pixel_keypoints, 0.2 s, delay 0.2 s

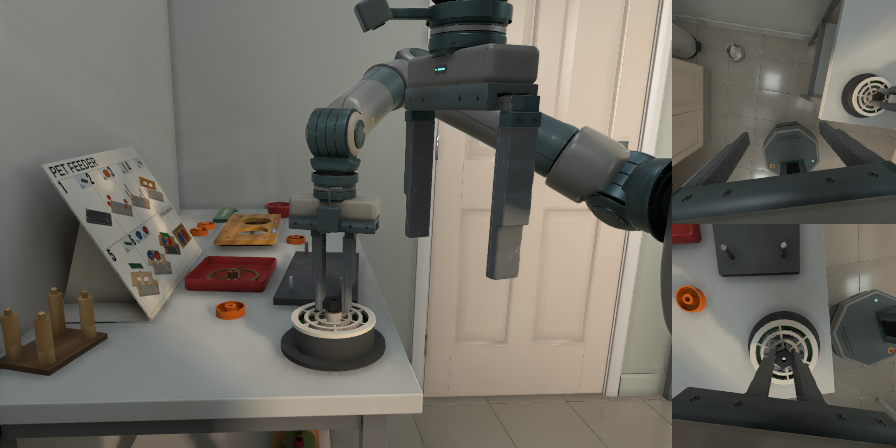R -4 121 775, -1 97 22, 97 6 -22, 30. L 109 16 461, -1 97 22, -34 -21 92, 128. Camera 366, 1 -97 -22

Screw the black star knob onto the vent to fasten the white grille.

R497507501495615506499621497 L625326501578499501667559501
